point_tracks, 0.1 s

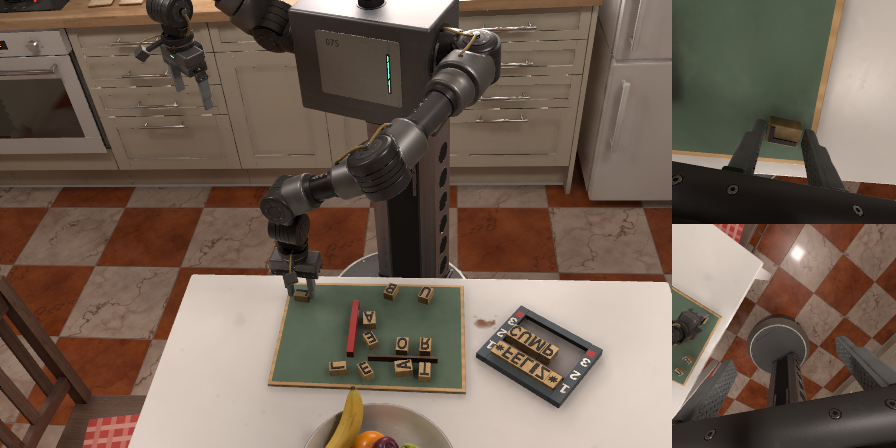R -324 -294 1594, 10 74 66, -66 -45 60, 110. L -82 160 1663, 10 74 66, -97 -9 24, 41. Camera 1999, -10 -74 -66
0: (179.3, 45.5, 1.514)
1: (208.1, 103.5, 1.555)
2: (177.6, 84.0, 1.633)
10: (293.5, 254.6, 1.583)
11: (288.3, 289.2, 1.670)
12: (312.8, 292.1, 1.656)

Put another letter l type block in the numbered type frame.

0: (179.4, 45.5, 1.514)
1: (208.2, 103.5, 1.555)
2: (177.6, 84.0, 1.633)
10: (293.9, 254.7, 1.583)
11: (290.6, 289.6, 1.669)
12: (311.1, 292.0, 1.657)
